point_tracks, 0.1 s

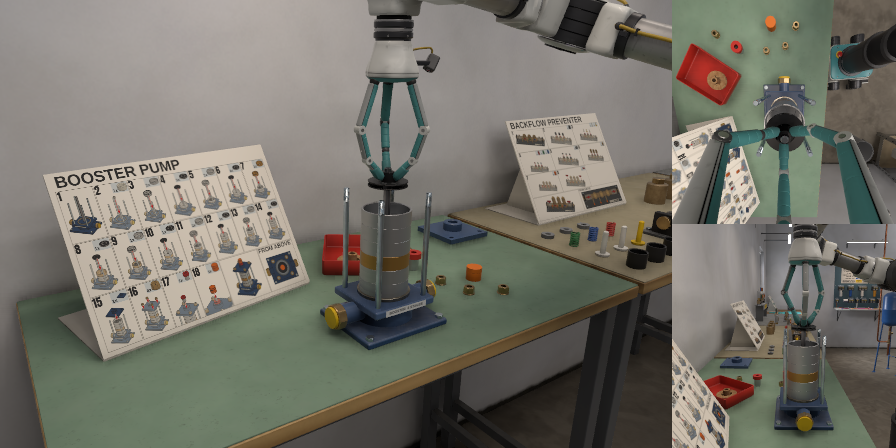R 84 -84 890, -1 95 31, 5 31 -95, 16, tips 0 -13 199, 13 8 199, -13 7 199. Camera 458, 1 -95 -31
0: (389.8, 95.5, 0.853)
1: (385.2, 168.8, 0.907)
2: (388.3, 173.6, 0.873)
3: (0.000, -0.013, 0.199)
4: (0.013, 0.008, 0.199)
5: (-0.013, 0.007, 0.199)

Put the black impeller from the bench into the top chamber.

0: (389.0, 116.2, 0.863)
1: (385.1, 188.5, 0.910)
2: (386.9, 191.8, 0.890)
3: (0.000, -0.007, 0.197)
4: (0.002, 0.002, 0.194)
5: (-0.002, 0.002, 0.195)
